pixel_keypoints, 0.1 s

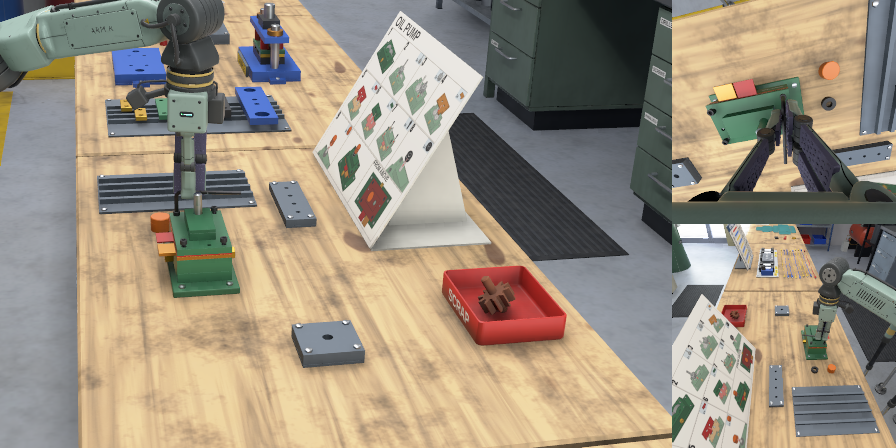R -209 -55 1505, -7 91 42, -2 -42 91, 5. Base. Camera 668, 4 -92 -40

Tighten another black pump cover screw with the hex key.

R355321501352445501354437499 B500500500
